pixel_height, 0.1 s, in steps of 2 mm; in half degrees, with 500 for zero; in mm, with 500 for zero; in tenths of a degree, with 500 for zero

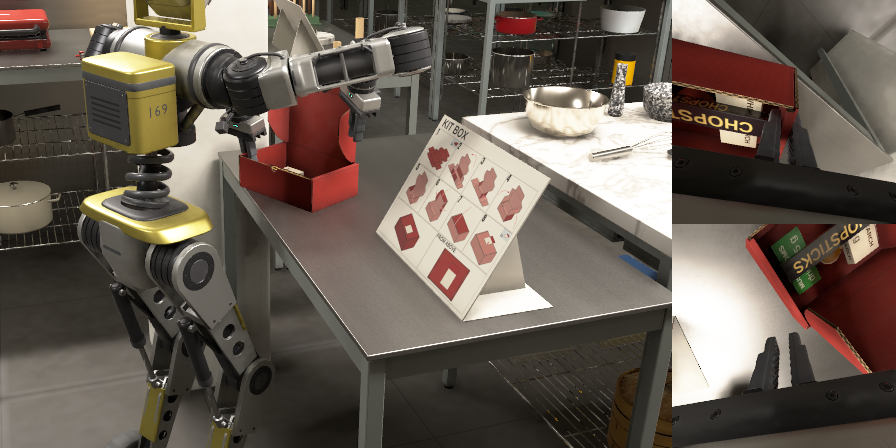R 59 600 1944, -6 97 24, -45 -24 86, 13. L -200 718 2089, 15 97 17, -74 0 67, 9. Base. Camera 1583, 1 39 92, 100 -2 0

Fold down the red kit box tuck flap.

R359126499493517503511 L250160430500500500491 B500500500
